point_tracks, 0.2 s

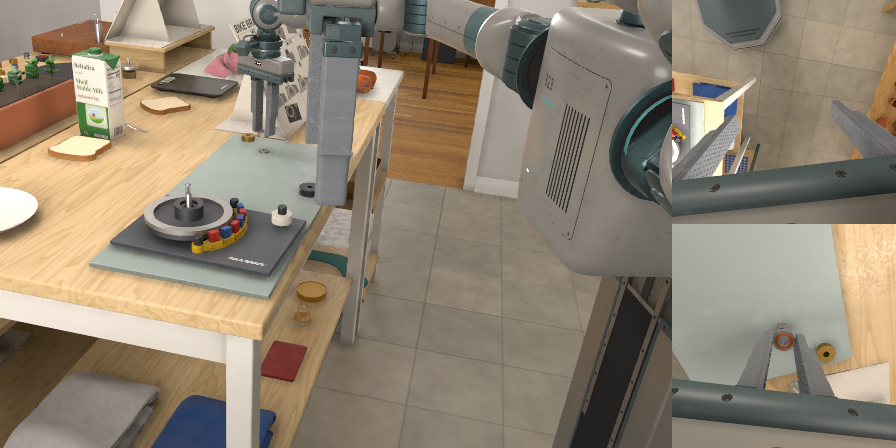R -165 -220 1508, -8 89 45, -79 -33 51, 29. L -11 -59 582, -7 89 45, 9 46 -88, 128. Base. Camera 565, 7 -89 -45
0: (264.4, 75.0, 1.454)
1: (270.7, 129.7, 1.496)
2: (255.1, 124.2, 1.521)
10: (332.5, 16.2, 0.528)
11: (330.5, 191.0, 0.517)
12: (317.1, 128.8, 0.648)
base: (0.000, 0.000, 0.000)

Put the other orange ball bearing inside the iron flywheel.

0: (254.2, 74.9, 1.384)
1: (256.6, 130.6, 1.433)
2: (249.9, 128.3, 1.444)
10: (331.8, 16.5, 0.528)
11: (329.8, 191.4, 0.517)
12: (316.6, 128.8, 0.648)
